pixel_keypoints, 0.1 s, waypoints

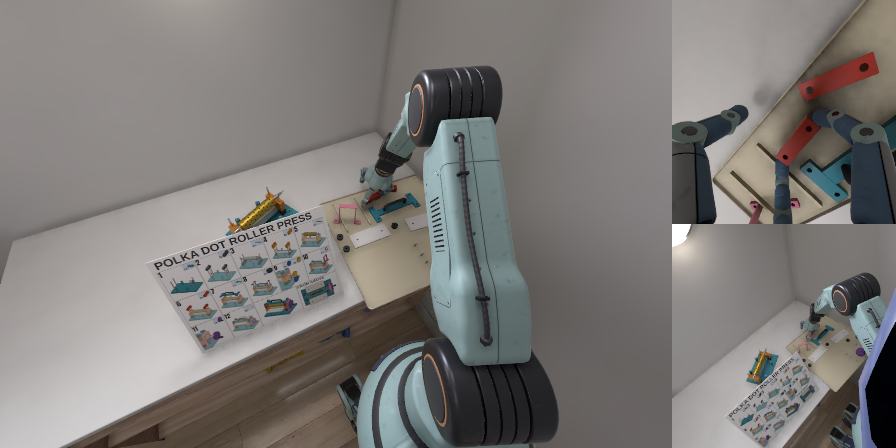R 125 -117 947, -15 35 92, 51 83 -23, 80, tips 0 -53 146, 38 23 147, -42 21 147. Base. Head -26 54. Camera 732, 0 -58 -81

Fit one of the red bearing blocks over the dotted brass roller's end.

R542421487526434487538461490t500499500i493498499m507499500 B499500500 E500498
